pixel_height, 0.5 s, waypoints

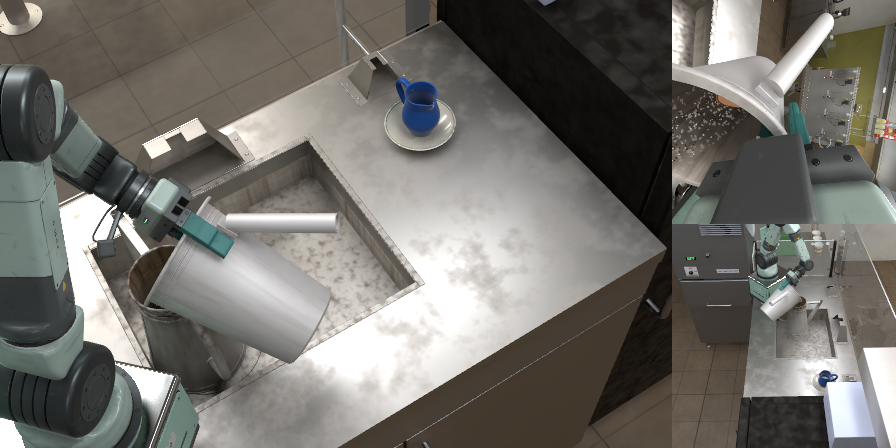R -248 1066 681, 78 51 -36, 46 -86 -22, 16. Camera 1385, -6 83 56, 100 8 0

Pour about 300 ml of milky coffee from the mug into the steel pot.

R218247321500500498484
